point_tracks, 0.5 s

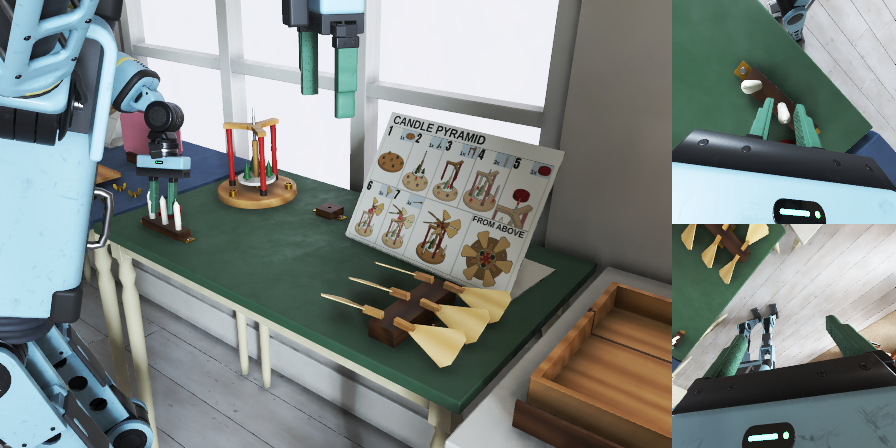R -12 -148 713, 0 91 41, 34 38 -86, 110. L -398 -36 1436, -5 99 13, -99 -7 15, 29. Base. Camera 613, 0 -91 -41
0: (324.3, -18.7, 0.664)
1: (307.5, 82.8, 0.769)
2: (345.2, 106.5, 0.658)
10: (162.9, 155.1, 1.420)
11: (152.0, 206.8, 1.440)
12: (172.2, 208.2, 1.432)
base: (0.000, 0.000, 0.000)

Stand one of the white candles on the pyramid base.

0: (324.4, -18.6, 0.664)
1: (307.5, 82.9, 0.769)
2: (345.2, 106.6, 0.658)
10: (162.8, 155.3, 1.420)
11: (157.9, 207.3, 1.437)
12: (166.2, 207.9, 1.434)
